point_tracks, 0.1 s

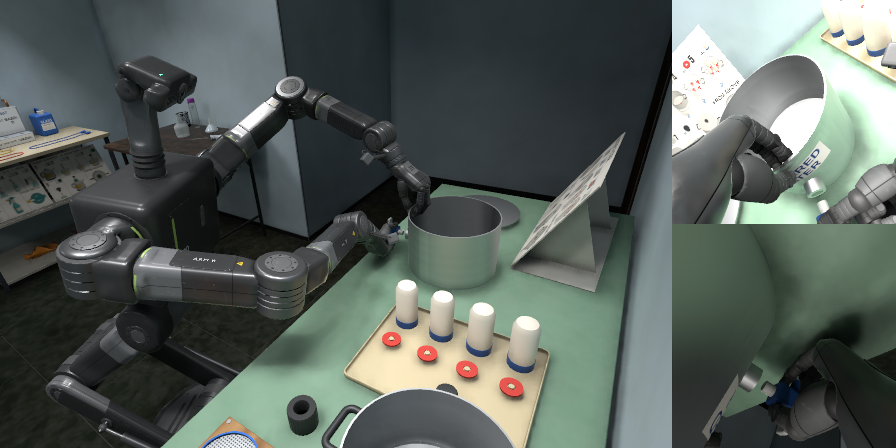R 168 21 1147, 57 -42 70, 7 88 47, 9, tips 15 31 124, 15 65 125, 6 45 62, -10 43 56, -22 42 51. L 210 -33 1088, 9 87 48, -81 -21 54, 0, tips 15 -42 124, 24 -54 125, 5 -54 125, -10 -40 64, -21 -39 57. Base. Camera 641, -8 -87 -48
0: (372.3, 249.6, 1.063)
1: (393.6, 225.7, 1.140)
2: (393.6, 234.5, 1.154)
3: (0.015, 0.031, 0.124)
4: (0.015, 0.065, 0.125)
5: (0.006, 0.045, 0.062)
6: (-0.010, 0.043, 0.056)
7: (-0.022, 0.042, 0.051)
10: (412.0, 169.6, 1.031)
11: (408.5, 210.1, 1.093)
12: (415.2, 211.6, 1.082)
13: (0.015, -0.042, 0.124)
14: (0.024, -0.054, 0.125)
15: (0.005, -0.054, 0.125)
16: (-0.010, -0.040, 0.064)
17: (-0.021, -0.039, 0.057)
base: (0.000, 0.000, 0.000)

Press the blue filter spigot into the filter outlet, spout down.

0: (373.5, 250.1, 1.061)
1: (394.5, 227.4, 1.141)
2: (394.5, 233.5, 1.151)
3: (0.020, 0.065, 0.108)
4: (0.022, 0.031, 0.109)
6: (-0.010, 0.043, 0.055)
7: (-0.021, 0.042, 0.051)
10: (412.1, 169.3, 1.031)
11: (408.6, 209.9, 1.093)
12: (415.4, 211.3, 1.082)
13: (0.020, -0.077, 0.104)
14: (0.020, -0.036, 0.117)
15: (0.005, -0.035, 0.115)
16: (-0.010, -0.040, 0.061)
17: (-0.021, -0.039, 0.056)
